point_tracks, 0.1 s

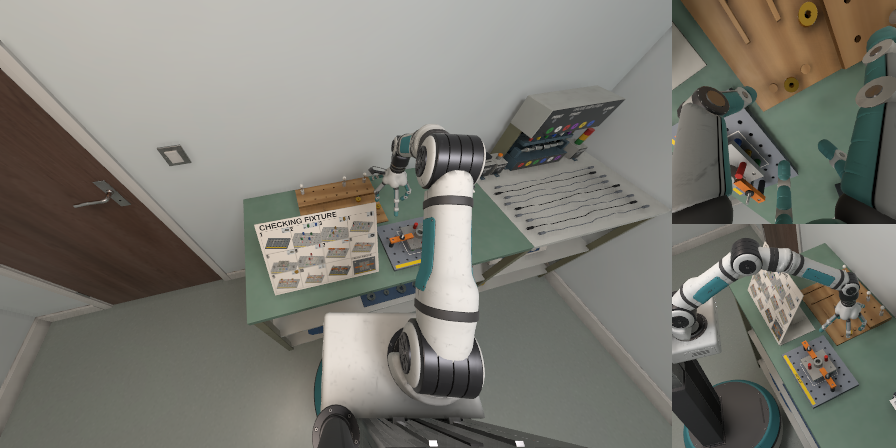R 240 -128 998, 0 59 81, 94 -29 20, 98, tips 0 -62 147, 112 -36 129, 32 44 147, -32 44 147, -113 -36 129. Base. Camera 861, 0 -59 -81
0: (394.7, 173.6, 0.900)
1: (377.1, 197.7, 0.986)
2: (400.6, 190.9, 1.009)
3: (0.000, -0.062, 0.147)
4: (0.112, -0.036, 0.129)
5: (0.032, 0.044, 0.147)
6: (-0.032, 0.044, 0.147)
7: (-0.113, -0.036, 0.129)
base: (0.000, 0.000, 0.000)

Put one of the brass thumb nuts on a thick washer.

0: (386.9, 171.3, 0.912)
1: (371.8, 194.3, 1.000)
2: (392.1, 189.6, 1.017)
3: (0.000, -0.054, 0.147)
4: (0.113, -0.036, 0.129)
5: (0.025, 0.035, 0.147)
6: (-0.025, 0.034, 0.147)
